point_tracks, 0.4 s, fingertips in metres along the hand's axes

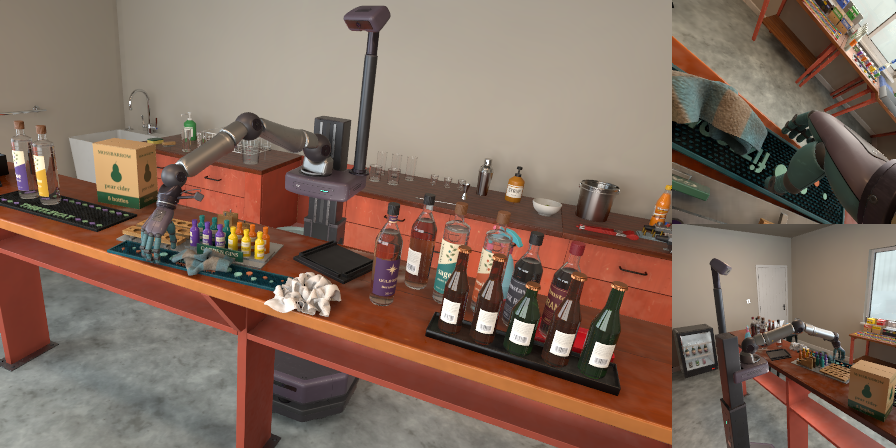R -529 87 1459, -4 88 48, -30 45 -84, 73, tips 15 3 125, 21 91 126, 4 91 125, -13 91 122, -27 91 109. Base. Camera 674, 9 -93 -35
0: (158.6, 217.0, 1.401)
1: (172.7, 244.0, 1.498)
2: (154.4, 258.9, 1.419)
3 thumb: (0.015, 0.003, 0.125)
4 index: (0.021, 0.091, 0.126)
5 middle: (0.004, 0.091, 0.125)
6 ring: (-0.013, 0.091, 0.122)
7 little: (-0.027, 0.091, 0.109)
base: (0.000, 0.000, 0.000)

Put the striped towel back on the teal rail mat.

0: (161.6, 218.1, 1.416)
1: (175.6, 244.7, 1.513)
2: (157.4, 259.6, 1.435)
3 thumb: (0.015, 0.002, 0.125)
7 little: (-0.027, 0.092, 0.108)
